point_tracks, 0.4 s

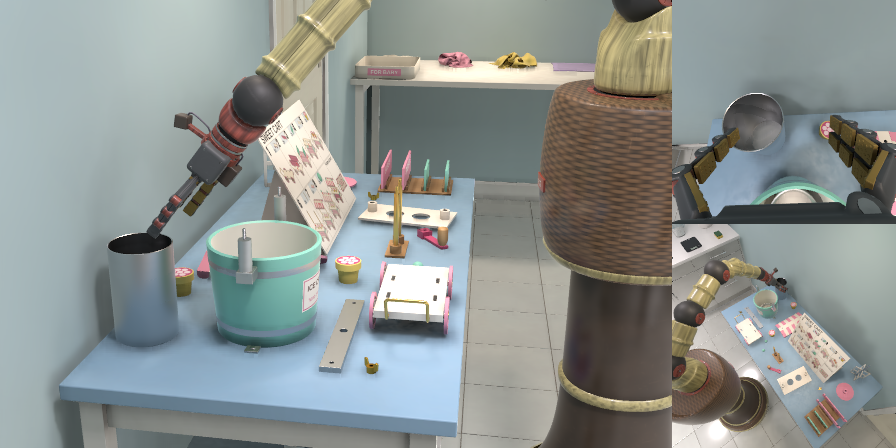R -295 -5 1457, -61 71 36, 18 -32 93, 132. Base. Camera 662, 0 -95 -33
0: (203.8, 170.2, 1.413)
1: (149.0, 234.8, 1.386)
2: (181.4, 207.2, 1.528)
base: (0.000, 0.000, 0.000)

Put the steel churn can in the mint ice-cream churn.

0: (190.0, 176.8, 1.373)
1: (135.3, 244.9, 1.341)
2: (164.7, 215.1, 1.483)
